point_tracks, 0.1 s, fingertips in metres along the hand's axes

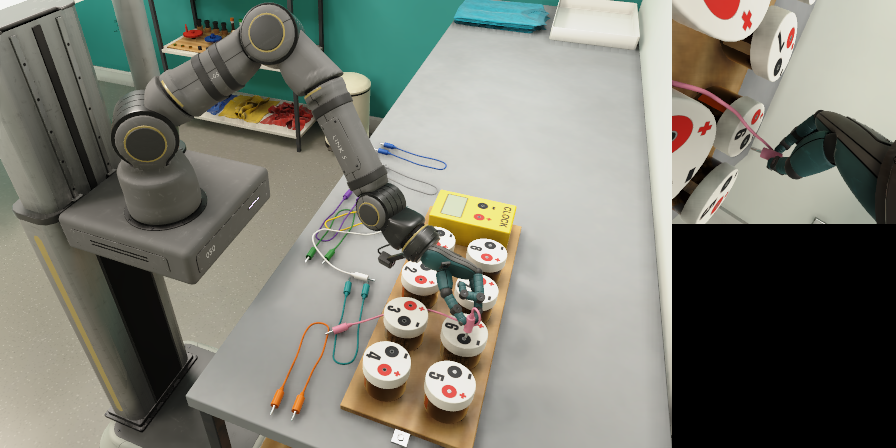R 199 139 791, 12 91 -40, 99 -9 10, 2, tips 14 30 105, 14 51 106, 6 38 53. Base. Camera 730, -1 -78 -63
0: (450.9, 241.8, 0.839)
1: (460.5, 316.3, 0.790)
2: (474.4, 314.8, 0.792)
3 thumb: (0.014, 0.030, 0.105)
4 index: (0.014, 0.051, 0.106)
5 middle: (0.006, 0.038, 0.053)
base: (0.000, 0.000, 0.000)

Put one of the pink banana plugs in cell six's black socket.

0: (450.6, 241.8, 0.839)
1: (460.8, 316.5, 0.790)
2: (473.7, 315.0, 0.792)
3 thumb: (0.014, 0.039, 0.103)
4 index: (0.015, 0.042, 0.104)
5 middle: (0.006, 0.038, 0.054)
